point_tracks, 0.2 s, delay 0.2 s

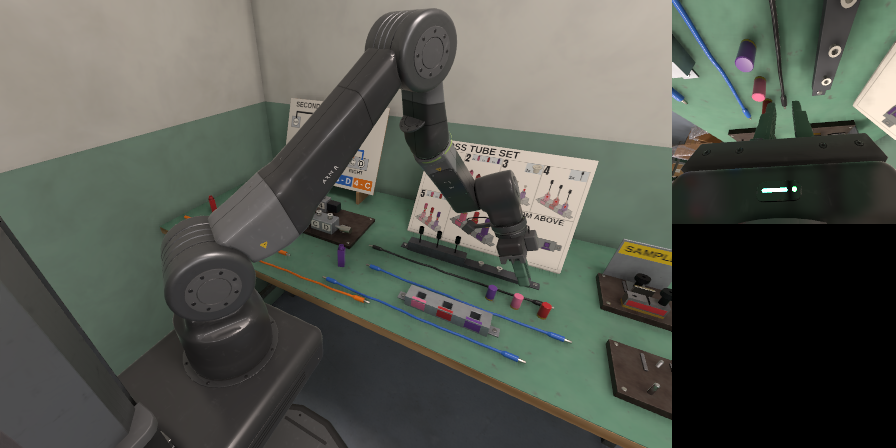R 438 124 707, 41 87 27, 53 -47 70, 22. Base. Camera 562, -2 -84 -54
0: (510.0, 231.5, 0.675)
1: (522.1, 281.4, 0.692)
2: (523.9, 270.9, 0.722)
base: (0.000, 0.000, 0.000)

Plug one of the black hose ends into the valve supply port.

0: (512.9, 232.3, 0.673)
1: (525.3, 282.3, 0.690)
2: (527.0, 271.6, 0.720)
